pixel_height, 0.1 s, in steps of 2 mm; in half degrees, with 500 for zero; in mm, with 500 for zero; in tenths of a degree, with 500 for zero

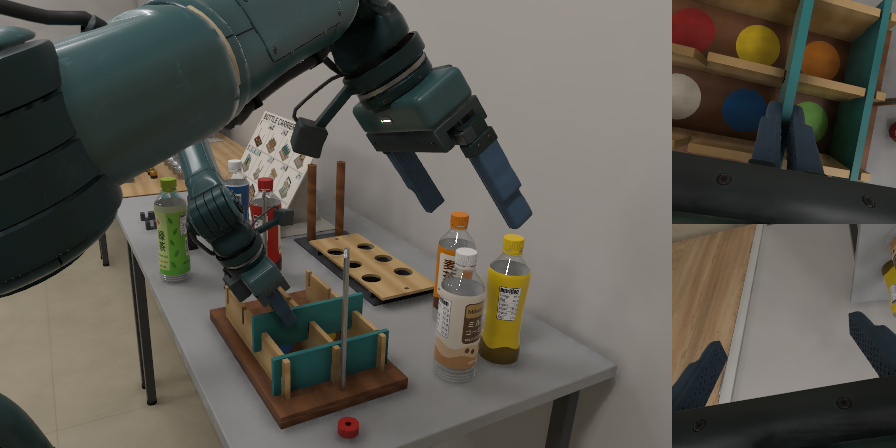R 121 145 475, 57 82 8, -40 19 90, 110. L -67 425 772, 44 87 23, 47 0 -88, 7. Base. Camera 1262, 1 33 94, 100 -2 0

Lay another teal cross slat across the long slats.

R467202558 L285315418500500500493 B500500500
